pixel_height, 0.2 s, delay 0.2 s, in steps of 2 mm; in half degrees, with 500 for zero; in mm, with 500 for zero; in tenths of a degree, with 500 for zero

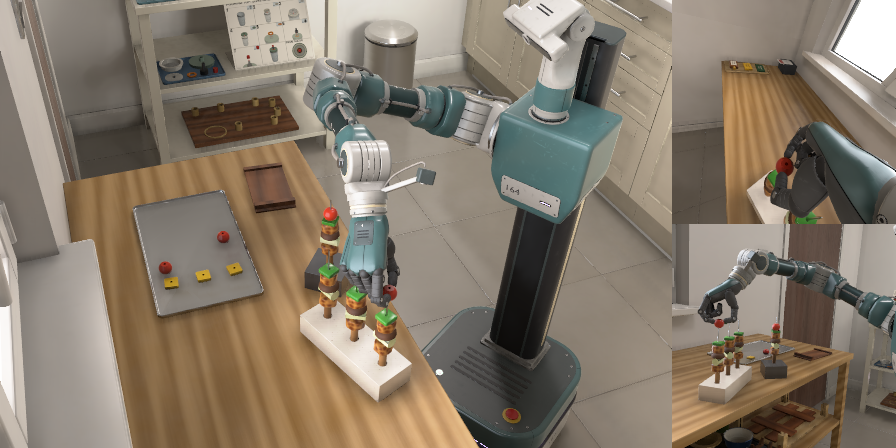R 105 847 857, 33 94 -10, -32 1 -95, 12, tips 17 28 106, 17 65 108, 6 45 66, -10 41 58, -21 41 53. Base. Camera 1820, 1 63 78, 100 -2 0

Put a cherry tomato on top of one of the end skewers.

R388310468500500500496t499501499i500495498m500500500r500500500l500500500
